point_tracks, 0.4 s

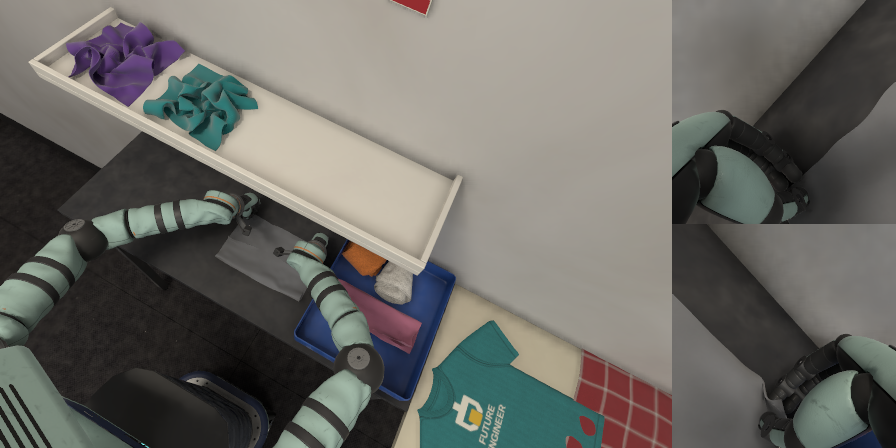R -58 80 1041, -12 45 89, 46 -77 45, 8, tips 14 31 102, 17 49 103, 4 55 104. L -252 -30 1070, -12 45 89, -45 77 -45, 6, tips 14 -32 103, 18 -50 104, 3 -53 104. Base. Camera 1776, 12 -45 -89
0: (318.5, 233.1, 0.935)
1: (312.8, 254.4, 1.035)
2: (317.5, 246.7, 1.048)
3: (0.014, 0.031, 0.102)
4: (0.017, 0.049, 0.103)
5: (0.004, 0.055, 0.104)
10: (246.6, 191.9, 0.964)
11: (248.0, 216.4, 1.064)
12: (253.0, 209.6, 1.076)
13: (0.014, -0.032, 0.103)
14: (0.018, -0.050, 0.104)
15: (0.003, -0.053, 0.104)
base: (0.000, 0.000, 0.000)

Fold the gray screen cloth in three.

0: (318.1, 233.2, 0.934)
1: (313.2, 253.4, 1.036)
2: (316.5, 247.8, 1.045)
3: (0.014, 0.036, 0.101)
4: (0.017, 0.045, 0.103)
5: (0.004, 0.050, 0.104)
10: (246.5, 192.2, 0.964)
11: (248.6, 215.8, 1.066)
12: (252.3, 210.7, 1.075)
13: (0.014, -0.037, 0.101)
14: (0.018, -0.045, 0.103)
15: (0.003, -0.050, 0.103)
